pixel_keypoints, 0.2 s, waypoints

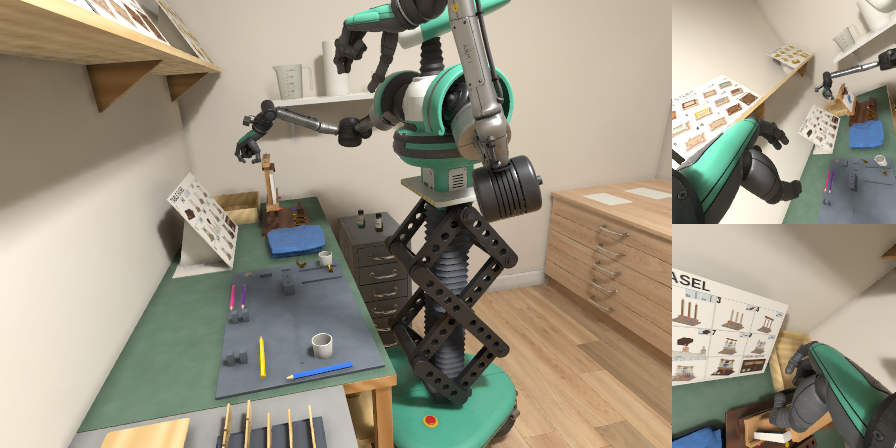R -329 -227 1469, 4 94 35, -88 -13 45, 18, tips 17 24 107, 17 70 108, 6 44 74, -10 40 66, -21 39 60. L 41 -273 708, -30 73 62, 67 62 -41, 57, tips 15 -11 124, 23 -83 126, 6 -82 126, -10 -40 66, -21 -39 59. Base. Camera 1315, -8 -94 -34

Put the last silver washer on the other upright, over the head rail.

R405376465416426466404425465t500500500i500500500m500500499r500500500l500500500 L546172500t500499500r500500500l500500500 B500500500
